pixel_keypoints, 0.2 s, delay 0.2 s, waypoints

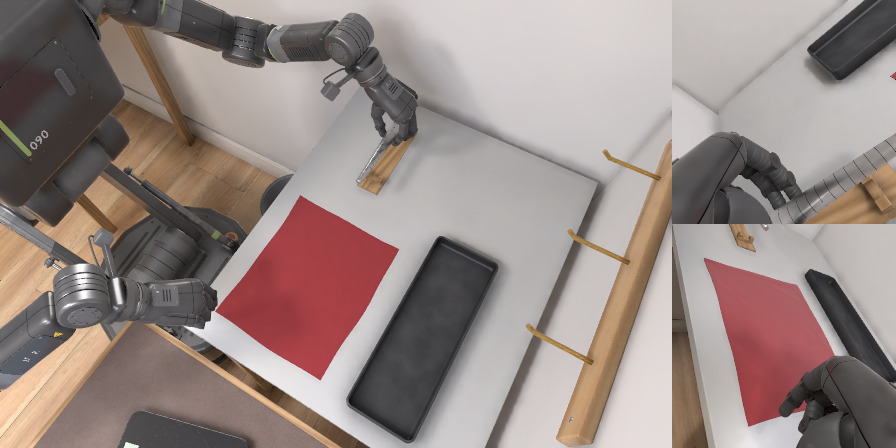R -250 151 878, 5 44 89, 97 -23 6, 22, tips 15 21 124, 15 73 125, 6 43 74, -10 40 66, -21 39 60. L 117 -184 1020, 6 47 88, -85 -43 29, 16, tips 15 -27 124, 25 -58 125, 5 -59 125, -10 -42 56, -22 -41 51. Base. Camera 908, -3 -45 -89

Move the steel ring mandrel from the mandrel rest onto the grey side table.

R336591501350628501370621500t500500500i500500500m500501500r500500500l500500500 L531352466527406468536413472t503471490i496513495m500514493r501501500l501501500 B499501500
